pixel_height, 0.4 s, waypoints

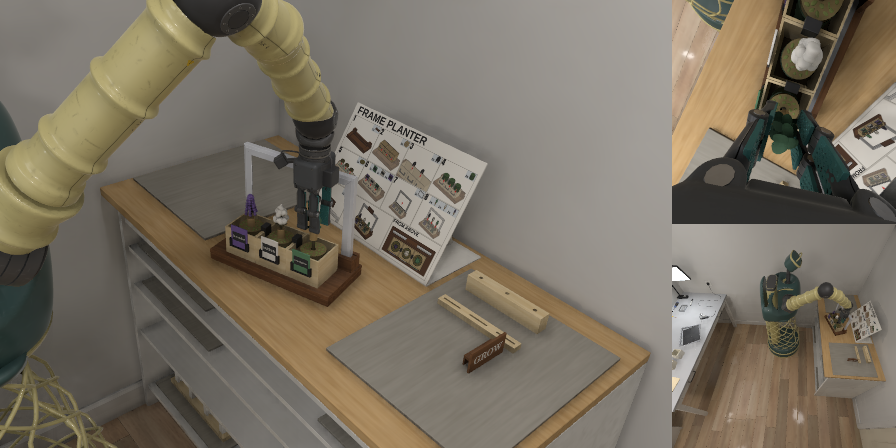R -14 748 1223, 1 100 0, 50 -1 86, 29. Base. Camera 915, 2 53 85, 100 -4 0

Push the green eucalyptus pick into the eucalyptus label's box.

R313221159500500500490
